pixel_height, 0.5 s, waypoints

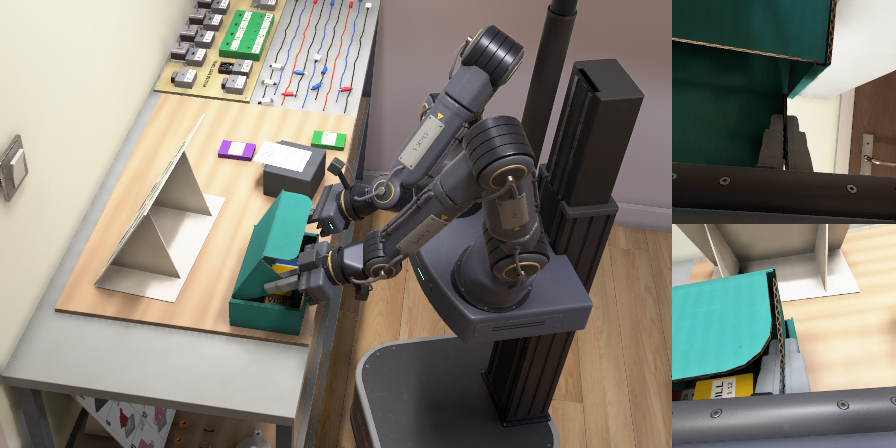R -24 1206 1357, -85 50 17, 22 4 97, 2. L -52 1206 1173, -87 48 9, -8 4 -100, 2. Base. Camera 1330, 4 67 75, 100 -6 0

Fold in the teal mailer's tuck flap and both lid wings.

R294227104504500526498 L276292104504500524498 B500500500
